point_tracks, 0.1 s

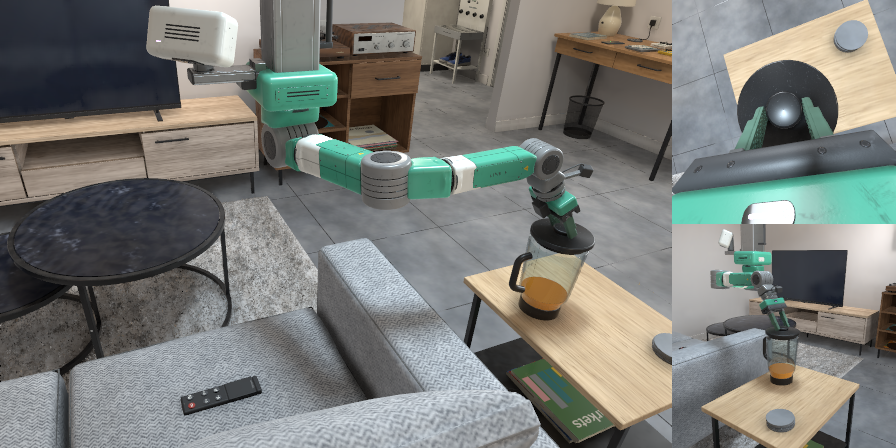R 547 7 1210, 49 66 57, 31 48 -82, 50. Base. Camera 1363, 4 -86 -50
0: (549.8, 191.0, 1.141)
1: (552.6, 218.8, 1.238)
2: (572.1, 232.9, 1.181)
base: (0.000, 0.000, 0.000)

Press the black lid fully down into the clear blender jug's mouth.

0: (549.2, 193.6, 1.143)
1: (553.3, 222.1, 1.236)
2: (570.0, 234.3, 1.187)
